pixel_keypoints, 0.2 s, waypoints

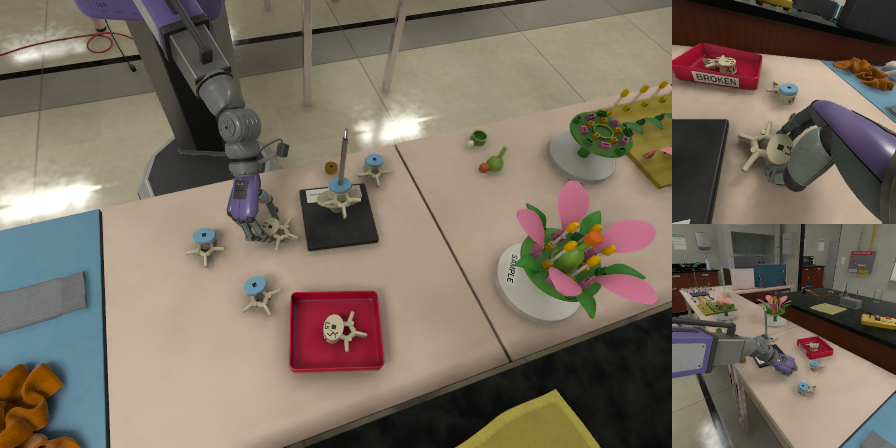R -151 11 858, 34 59 73, -33 80 -50, 40, tips 15 16 122, 24 71 123, 6 71 123, -8 30 75, -17 31 66. Base. Camera 1551, 6 -51 -86

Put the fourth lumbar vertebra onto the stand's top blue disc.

R404446481436487479428512487t501518496i499491498m500490497r500499497l501499496 B501500500
